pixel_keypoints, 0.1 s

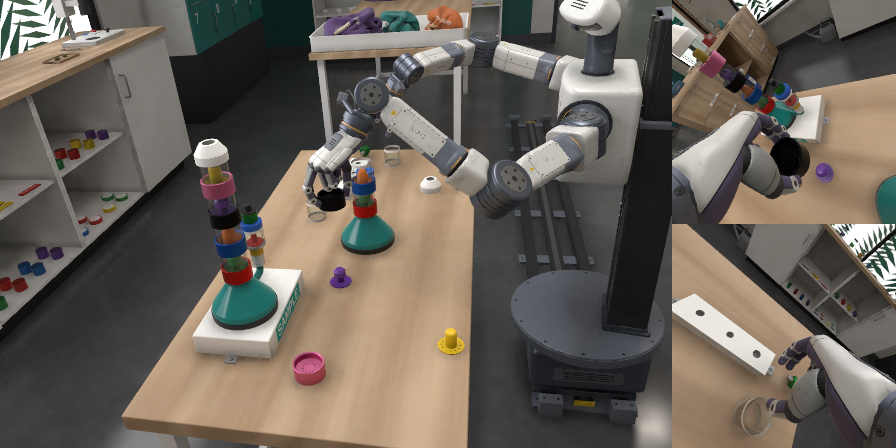R 128 -282 1792, 10 86 49, -98 0 20, 52, tips 15 13 124, 24 80 126, 7 80 126, -10 40 66, -22 39 59. L -11 -61 1207, 10 87 48, 90 -28 33, 52, tips 15 -13 125, 24 -80 126, 6 -81 125, -10 -42 56, -22 -42 51. Camera 756, -10 -86 -49

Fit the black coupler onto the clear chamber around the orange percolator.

R537309500550364501529365500t500500500i500501500m500500500r500500500l500500500 L497345527515418522490428530t501488499i499506500m500506499r500500500l501501501
